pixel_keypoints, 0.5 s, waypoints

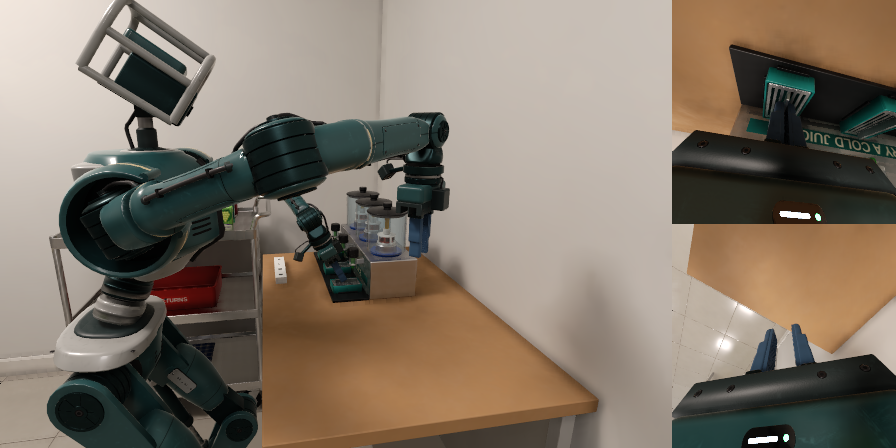R 152 44 709, 0 97 25, 57 -20 80, 22. L 19 163 1189, 46 84 29, -18 -24 95, 3. Base. Camera 504, 0 -97 -25

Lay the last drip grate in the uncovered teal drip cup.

R585437500 L487530500503574508507581492 B500500500
